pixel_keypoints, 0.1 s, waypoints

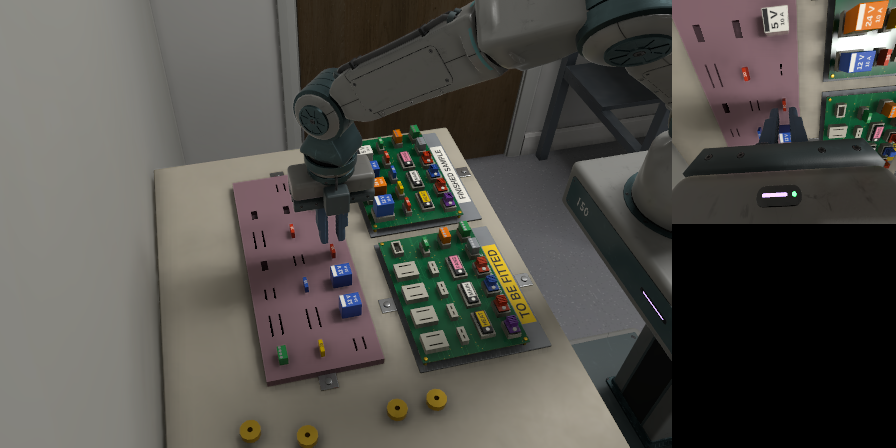R -6 12 947, 1 71 71, 98 -16 15, 14. Base. Camera 730, 0 -70 -71

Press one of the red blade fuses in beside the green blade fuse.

R495417500485514500507508500 B500500500
